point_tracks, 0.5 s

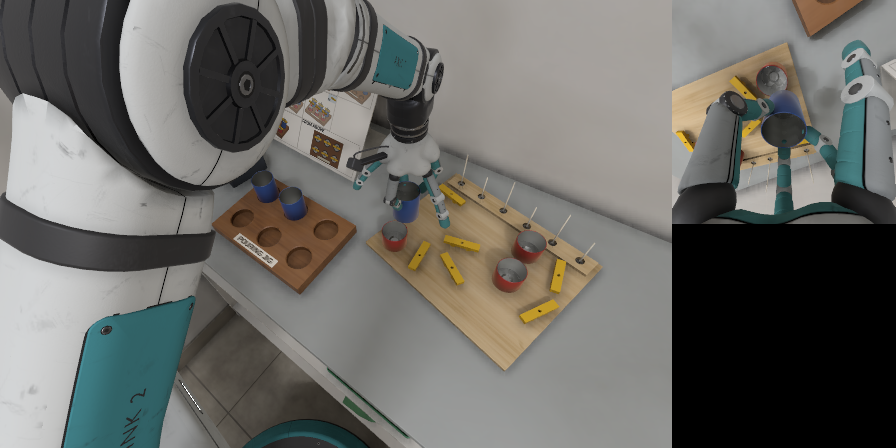R 138 -61 700, 13 59 79, 58 -70 43, 49, tips 0 -32 147, 95 -31 143, 19 27 146, -19 27 146, -95 -31 143. Base. Camera 672, -12 -59 -80
0: (407.4, 144.8, 0.604)
1: (396.4, 203.6, 0.685)
2: (413.8, 180.4, 0.714)
3: (0.000, -0.032, 0.147)
4: (0.095, -0.031, 0.143)
5: (0.019, 0.027, 0.146)
6: (-0.019, 0.027, 0.146)
7: (-0.095, -0.031, 0.143)
base: (0.000, 0.000, 0.000)

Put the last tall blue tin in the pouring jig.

0: (334.4, 145.5, 0.609)
1: (335.0, 201.7, 0.692)
2: (348.1, 182.5, 0.718)
3: (0.000, -0.026, 0.144)
4: (0.094, -0.030, 0.143)
5: (0.016, 0.022, 0.144)
6: (-0.018, 0.022, 0.145)
7: (-0.094, -0.030, 0.143)
